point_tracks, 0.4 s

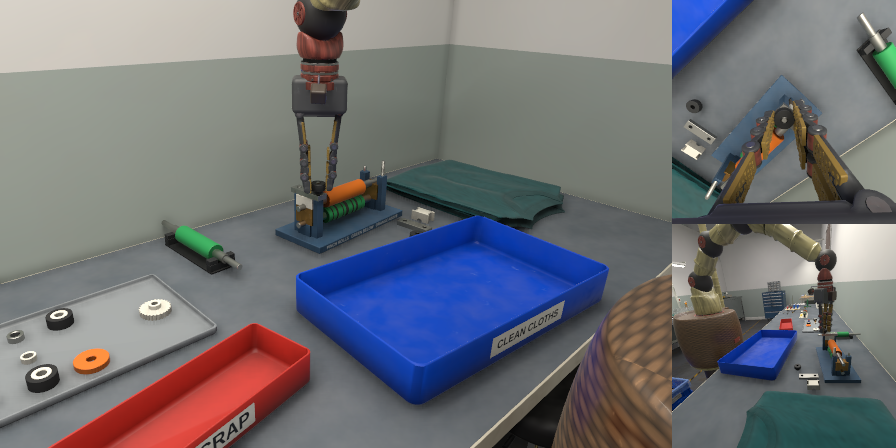R -32 -81 955, -2 92 39, -100 0 -6, 25. Base. Camera 434, 2 -92 -39
0: (318.2, 111.3, 0.907)
1: (329.9, 178.1, 0.956)
2: (304.8, 177.9, 0.953)
base: (0.000, 0.000, 0.000)

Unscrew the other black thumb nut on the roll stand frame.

0: (317.6, 111.1, 0.907)
1: (322.2, 175.1, 0.969)
2: (311.6, 180.5, 0.940)
